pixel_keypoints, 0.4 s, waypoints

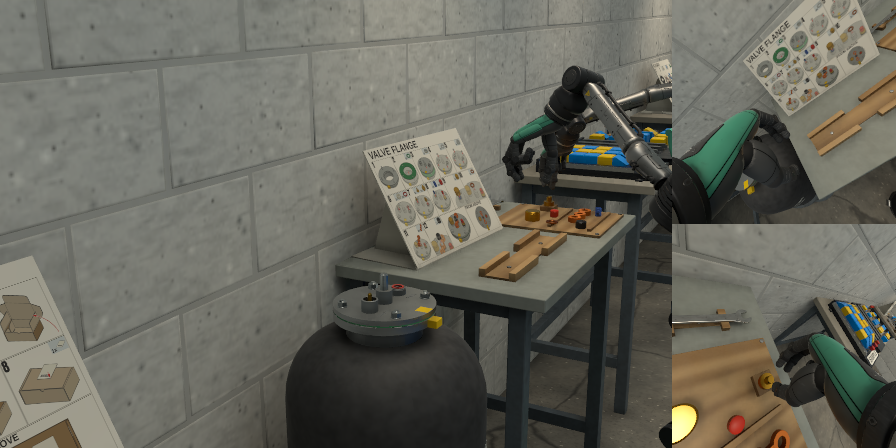R 613 -117 2271, 3 97 25, -12 -25 96, 22, tips 15 28 125, 24 65 125, 6 66 125, -10 40 66, -22 39 59. L 406 -100 1638, 4 97 26, 80 13 -59, 44, tips 15 -17 125, 24 -76 125, 6 -77 125, -10 -40 66, -22 -39 60. Base. Camera 567, -3 -97 -26

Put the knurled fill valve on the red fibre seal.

R713380501715444499708439503t500500500m500500500r500500500l500500500 L695340500707429501680424499t500500500r500500500l500500499 B500500500
